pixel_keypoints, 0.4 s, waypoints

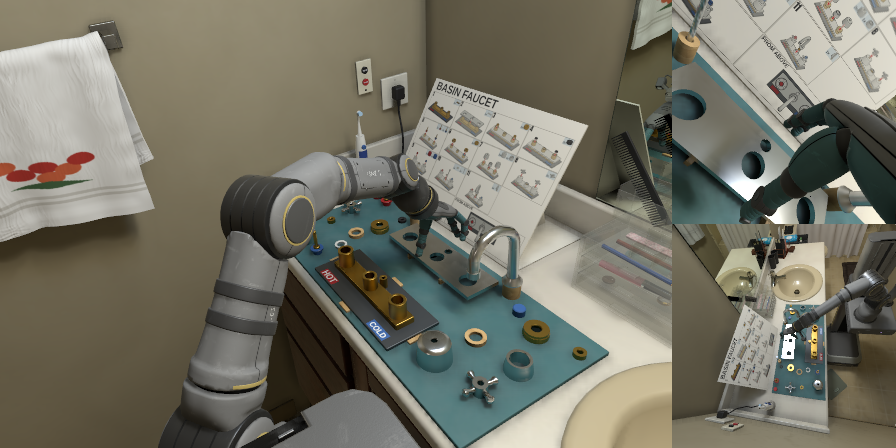R 204 37 947, 11 84 53, 87 -34 36, 81, tips 13 -10 103, 18 89 104, 3 90 105. Base. Camera 630, -11 -83 -54

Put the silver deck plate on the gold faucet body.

R602469524581558524622532522i500500500 B500500500
